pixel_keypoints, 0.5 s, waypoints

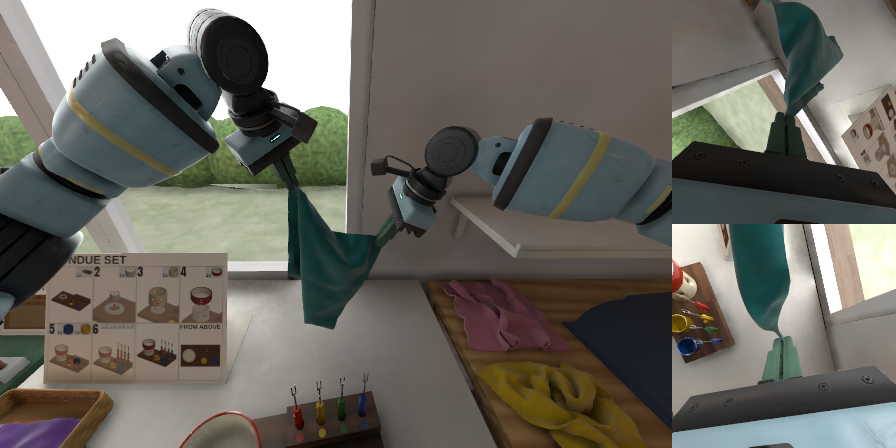R 94 31 466, -40 68 61, 1 -66 75, 2. L -87 -80 423, 16 54 83, -71 65 -28, 2. Base. Head 0 29. Camera 576, 0 -88 -48

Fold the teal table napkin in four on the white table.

R586438522560510545559502533 L440377611458458577463449579 B500500500 E501500
